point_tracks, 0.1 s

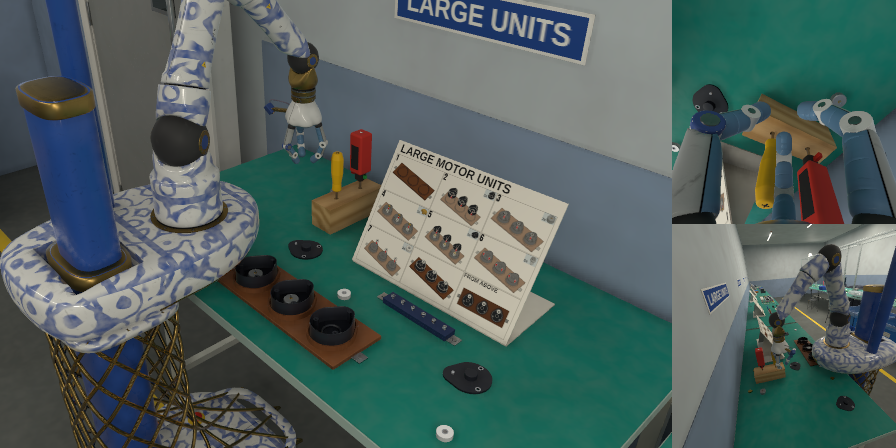R -81 -172 1662, -2 86 51, 73 -33 59, 32, tips 0 -24 146, 21 12 146, -21 12 147. Base. Camera 871, 1 -86 -51
0: (302.6, 109.8, 1.601)
1: (295.0, 157.7, 1.646)
2: (310.8, 152.1, 1.677)
3: (0.000, -0.024, 0.146)
4: (0.021, 0.012, 0.146)
5: (-0.021, 0.012, 0.147)
base: (0.000, 0.000, 0.000)

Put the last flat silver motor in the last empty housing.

0: (308.5, 117.1, 1.654)
1: (301.2, 163.2, 1.700)
2: (316.3, 157.6, 1.731)
